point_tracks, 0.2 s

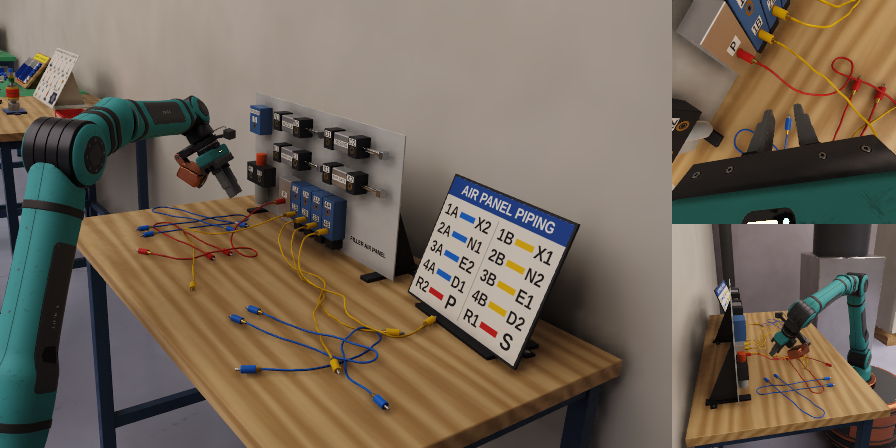R -268 -87 1758, 49 86 16, -23 31 -92, 28. Base. Camera 617, 5 -95 -32
0: (209.2, 150.1, 1.739)
1: (236.3, 187.6, 1.780)
2: (229.6, 192.3, 1.736)
base: (0.000, 0.000, 0.000)

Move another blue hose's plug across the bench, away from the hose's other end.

0: (203.2, 151.5, 1.776)
1: (228.9, 190.1, 1.800)
2: (218.0, 194.2, 1.760)
